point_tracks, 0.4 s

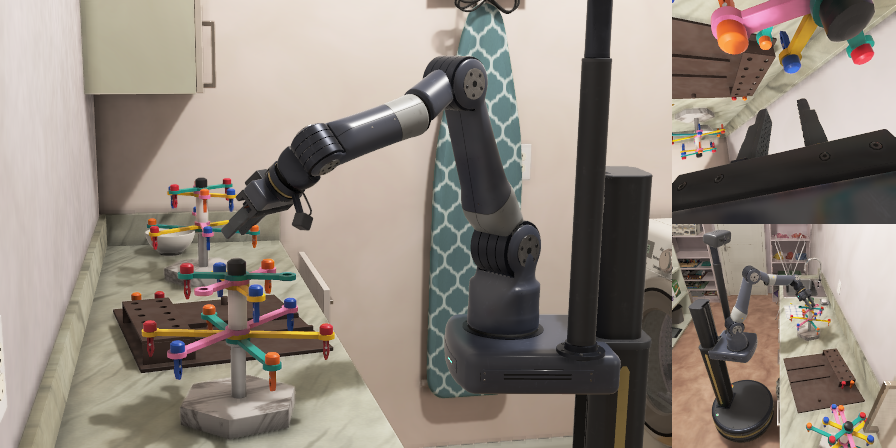R -174 8 1626, -65 58 50, -52 14 -84, 33. Base. Camera 633, 0 -98 -19
0: (277.6, 186.5, 1.566)
1: (244.6, 225.4, 1.648)
2: (226.3, 229.8, 1.604)
base: (0.000, 0.000, 0.000)

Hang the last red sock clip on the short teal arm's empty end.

0: (258.8, 188.8, 1.658)
1: (232.7, 226.1, 1.745)
2: (213.4, 230.2, 1.703)
